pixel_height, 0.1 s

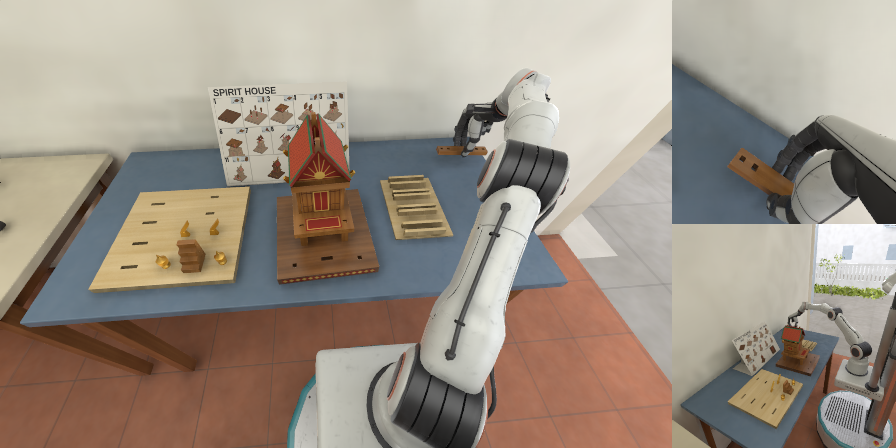R 449 572 815, -1 100 -1, 0 1 100, 27, tips 21 39 176, 34 87 178, 9 87 178, -15 61 80, -31 59 72. Base. Head -4 51. Camera 615, 0 78 63, 100 0 0

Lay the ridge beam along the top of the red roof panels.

R461141069500493500485t501515496i499494498m499494497r500501500l501500500 B500500500
